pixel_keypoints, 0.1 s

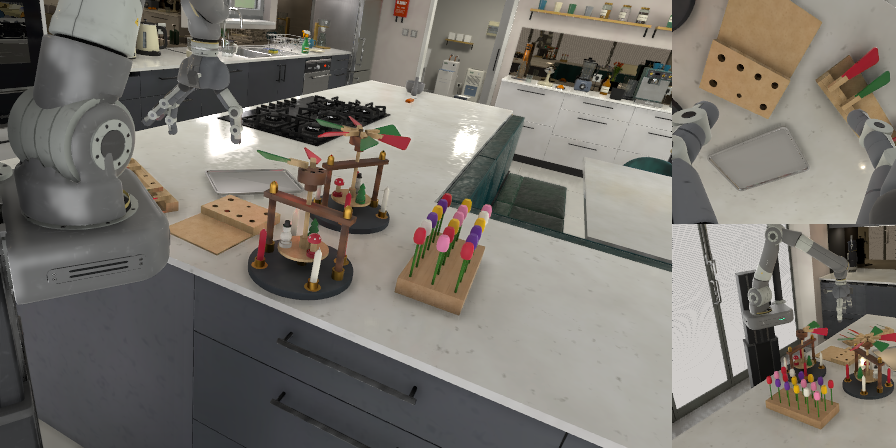R -317 -225 1139, -13 90 42, -99 -15 1, 131, tips 0 -78 176, 30 125 157, 0 76 178, -30 124 157. Base. Camera 569, 14 -89 -43

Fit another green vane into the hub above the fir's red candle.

R350292518383370531317363503t500500500i500500500m500500500r500499500 B500500500
